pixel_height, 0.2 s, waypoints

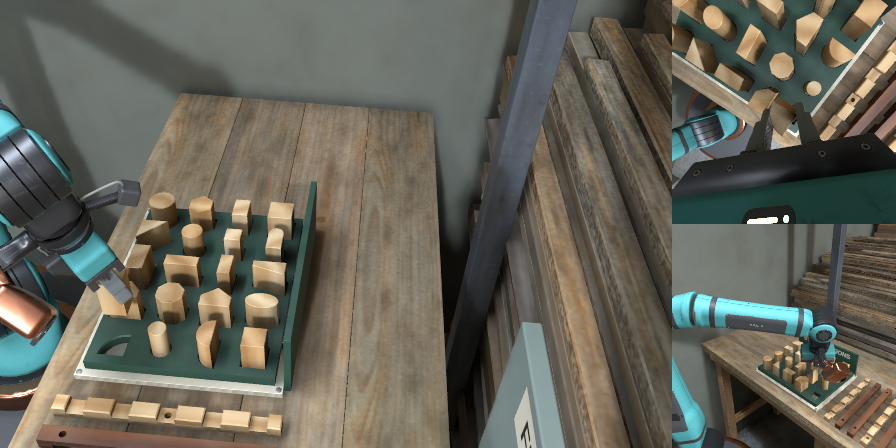R -265 662 609, 22 95 21, 67 1 -74, 31. Camera 791, 3 67 75, 100 -4 0

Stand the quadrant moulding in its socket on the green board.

R109322080499503501490
